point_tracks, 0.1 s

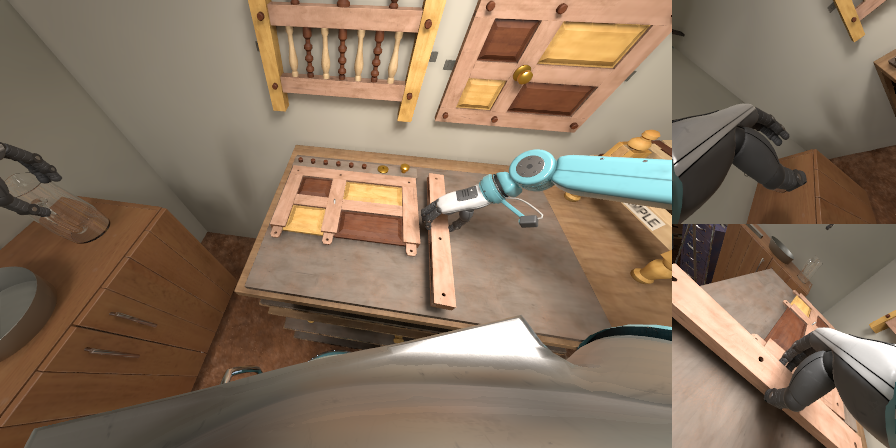R 275 6 592, 0 57 82, -98 -16 11, 39, tips 16 20 124, 20 74 125, 4 74 125. L -497 -54 381, -6 40 92, 29 89 -36, 54, tips 15 -12 125, 21 -81 126, 4 -82 125. Base. Head -11 55. Camera 568, 0 -57 -82
0: (460.0, 194.6, 0.494)
1: (450.7, 227.0, 0.589)
2: (427.7, 223.4, 0.595)
3: (0.016, 0.020, 0.124)
4: (0.020, 0.074, 0.125)
5: (0.004, 0.074, 0.125)
10: (-69.7, 139.3, 0.271)
11: (38.4, 210.4, 0.367)
12: (46.6, 173.9, 0.394)
13: (0.015, -0.012, 0.125)
14: (0.021, -0.081, 0.126)
15: (0.004, -0.082, 0.125)
base: (0.000, 0.000, 0.000)
head: (-0.199, 0.961)

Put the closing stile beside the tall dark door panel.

0: (452.0, 190.3, 0.474)
1: (441.1, 225.1, 0.568)
2: (423.5, 220.3, 0.577)
3: (0.018, 0.052, 0.114)
4: (0.020, 0.052, 0.119)
5: (0.004, 0.062, 0.122)
10: (-70.0, 139.5, 0.271)
11: (38.2, 210.6, 0.367)
12: (46.4, 174.0, 0.394)
13: (0.015, -0.011, 0.125)
14: (0.021, -0.082, 0.126)
head: (-0.196, 0.961)
